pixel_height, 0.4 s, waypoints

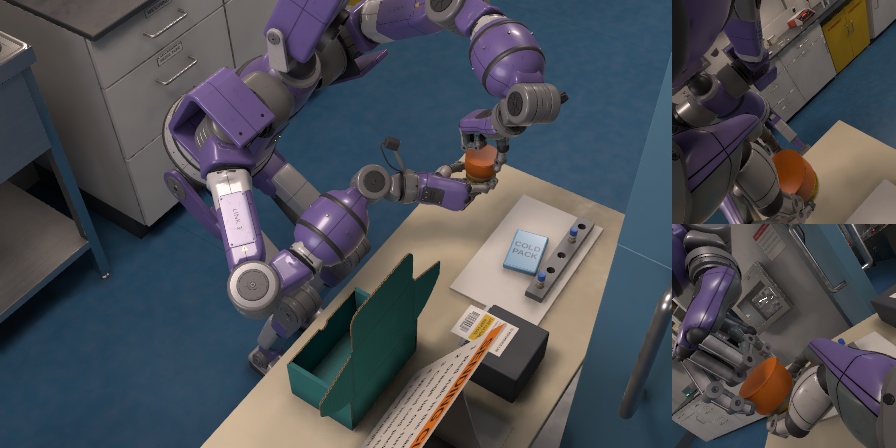R 214 1134 1173, 70 26 66, 69 0 -73, 33, tips 14 15 124, 14 79 125, 6 45 63, -10 43 56. L 217 1093 1178, -1 100 0, 66 0 -75, 37, tips 15 -11 124, 14 -81 125, 6 -45 63, -10 -43 56. Base. Camera 1275, -4 73 68, 100 6 0

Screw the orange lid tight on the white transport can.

R478173141500500500485t503534491i504466491m500500500r500500500 L481155182500500499487t500501500i500499500m500500500r500500500 B500500500
